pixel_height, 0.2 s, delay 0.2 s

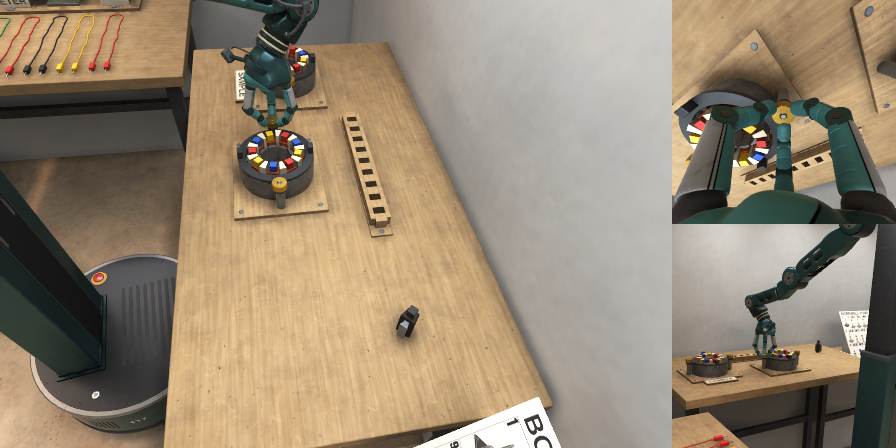R -111 582 749, 0 100 0, 81 0 58, 21, tips 0 -19 152, 15 9 152, -17 10 152. Base. Camera 665, 4 78 62, 100 -5 0

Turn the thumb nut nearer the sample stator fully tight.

R271117085501604500497t500529482i465480472m534480472 B500500500
